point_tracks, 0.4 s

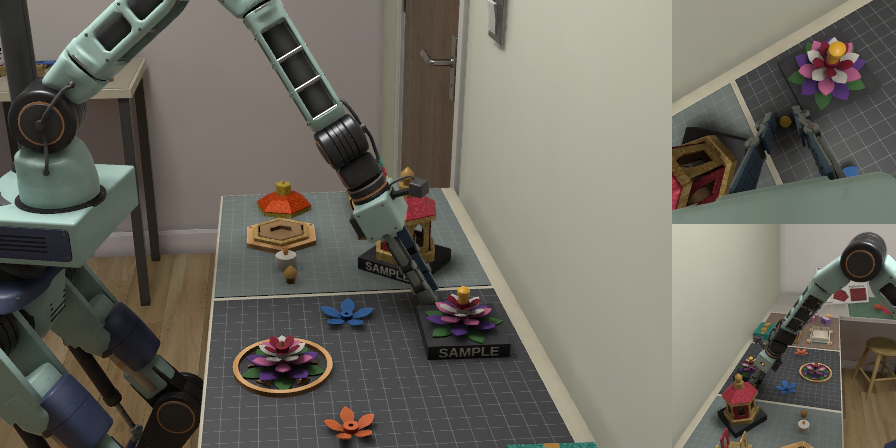R 147 103 1428, 50 82 28, -17 41 -90, 32. Camera 716, -1 -91 -41
0: (389.7, 225.5, 1.394)
1: (425.7, 278.1, 1.451)
2: (423.4, 293.2, 1.404)

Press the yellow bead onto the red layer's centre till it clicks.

0: (389.5, 228.4, 1.396)
1: (425.6, 280.8, 1.453)
2: (423.2, 296.0, 1.406)
